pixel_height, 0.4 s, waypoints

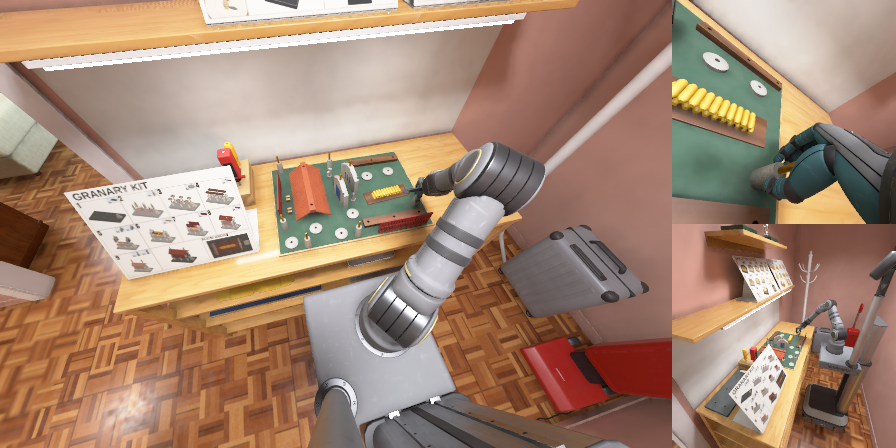R 306 661 538, 1 100 0, 24 0 97, 18, tips 13 20 105, 18 52 105, 3 49 106. Base. Head -15 58. Camera 716, 0 85 53, 100 0 0

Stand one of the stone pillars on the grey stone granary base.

R417192072500499501483t500511498i500493499m500499499 B500500500 E501498
